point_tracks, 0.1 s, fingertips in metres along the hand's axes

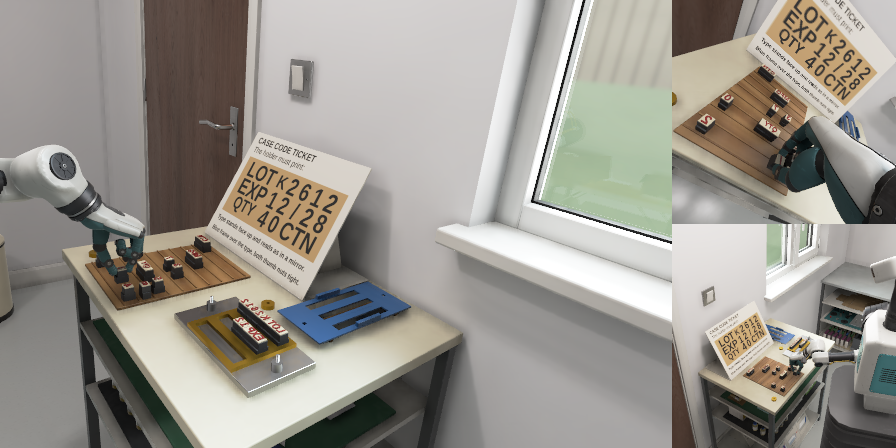R -401 80 860, -10 94 33, 75 -15 64, 4, tips 15 33 124, 16 60 125, 7 44 67, -10 40 59, -21 39 54. Base. Camera 458, 11 -94 -33
0: (116.7, 205.0, 0.820)
1: (113.6, 267.4, 0.852)
2: (127.1, 264.7, 0.867)
3 thumb: (0.015, 0.033, 0.124)
4 index: (0.016, 0.060, 0.125)
5 middle: (0.007, 0.044, 0.067)
6 ring: (-0.010, 0.040, 0.059)
7 little: (-0.021, 0.039, 0.054)
base: (0.000, 0.000, 0.000)

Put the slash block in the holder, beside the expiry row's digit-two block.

0: (132.8, 198.1, 0.800)
1: (130.0, 262.0, 0.833)
2: (141.3, 259.9, 0.846)
3 thumb: (0.016, 0.046, 0.120)
4 index: (0.018, 0.046, 0.121)
5 middle: (0.007, 0.044, 0.064)
6 ring: (-0.010, 0.041, 0.058)
7 little: (-0.021, 0.040, 0.053)
